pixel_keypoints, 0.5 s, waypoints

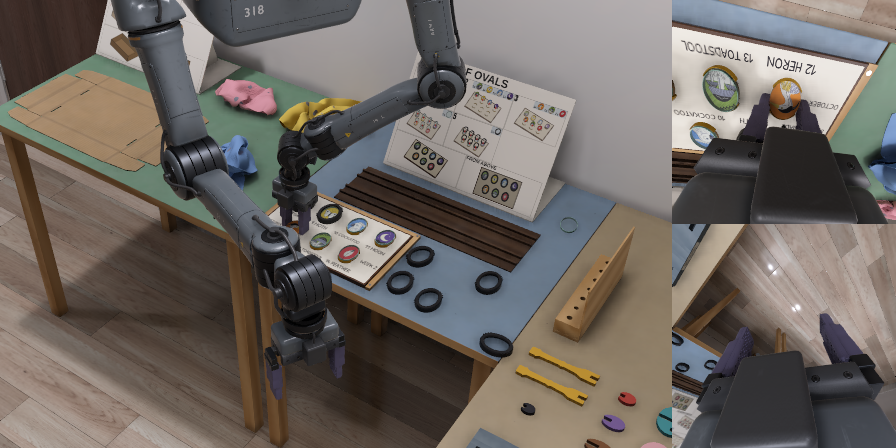R -48 247 1458, 0 77 63, -90 27 -33, 94. L -94 0 2112, -1 77 64, -82 -37 43, 39. Base. Camera 1361, 0 -77 -63

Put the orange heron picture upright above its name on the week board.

R468649500 L458438500446491502472508499
